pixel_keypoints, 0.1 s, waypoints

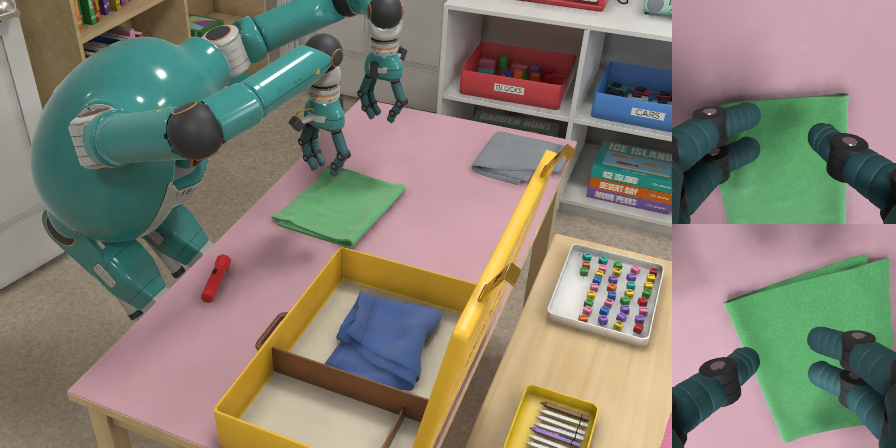R -21 -118 1568, 1 82 57, -72 -39 58, 28, tips 0 -23 145, 12 22 147, -12 22 146. L 104 -248 1757, 1 82 57, 78 35 -52, 28, tips 0 23 145, 12 -22 147, -12 -22 147. Base. Camera 978, -1 -82 -58

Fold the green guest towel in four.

R486328500495415500478403500t500499500i500500500m500501500 L545257500554337498534327500t500500500i500499500m500500500 B497499500
